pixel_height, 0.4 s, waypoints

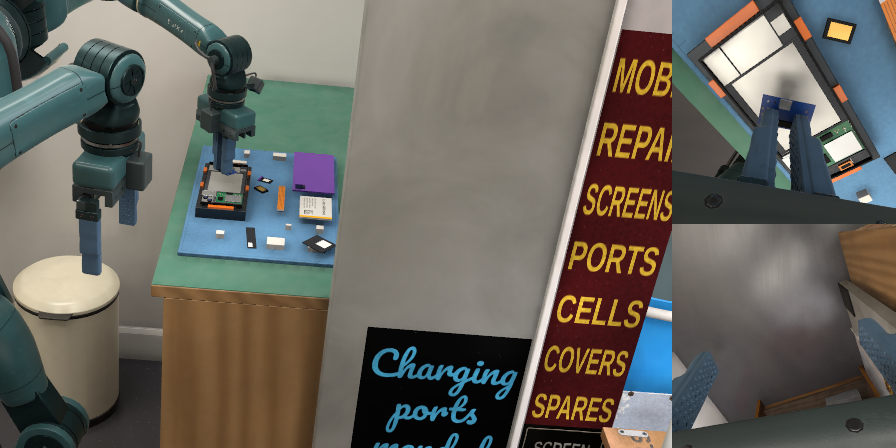R -203 618 1033, 0 100 0, 16 0 99, 110. L -122 813 1652, 0 100 0, 69 0 -72, 11. Base. Camera 880, 5 48 87, 99 -10 0

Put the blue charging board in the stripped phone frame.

R110237262 L228155065500419500497 B500500500
